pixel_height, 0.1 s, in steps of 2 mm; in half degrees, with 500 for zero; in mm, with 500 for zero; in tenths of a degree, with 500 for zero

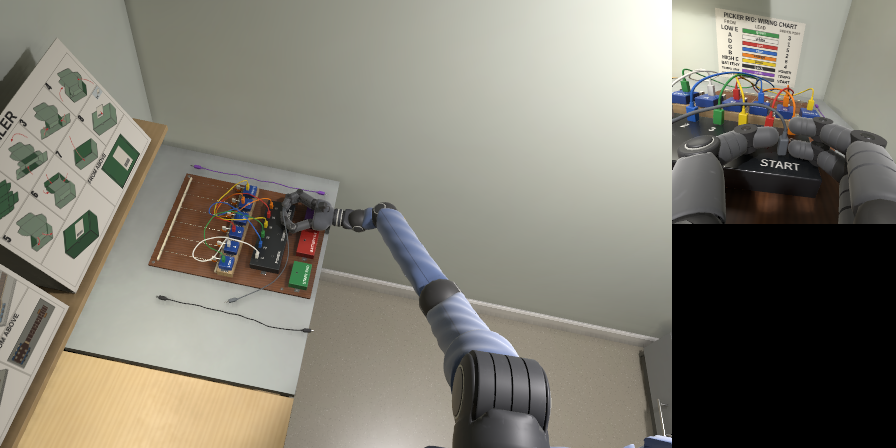R -2 1493 1026, -98 9 16, 15 -9 98, 11, tips 0 -18 158, 15 15 159, -15 16 160. Base. Camera 1557, 10 83 55, 99 -12 0

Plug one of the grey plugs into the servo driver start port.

R282208032500500500507t500497501i500505500m500502501
